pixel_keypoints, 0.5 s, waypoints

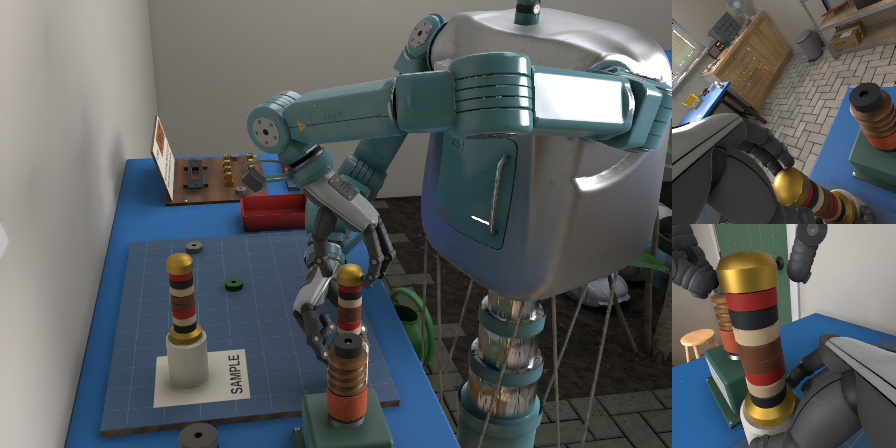R 11 183 1070, 47 87 -18, -73 27 -63, 34, tips 17 12 124, 17 78 126, 7 45 63. L 16 66 1010, -2 91 42, -94 -16 29, 44, tips 15 -18 124, 24 -77 125, 6 -77 125. Base. Camera 696, 1 -91 -42

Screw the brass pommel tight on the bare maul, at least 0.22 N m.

R469582502516683498496698507t500533492i502469492m500500500 L514449500491575482532566517t500500500i500502500m500502500 B500500500
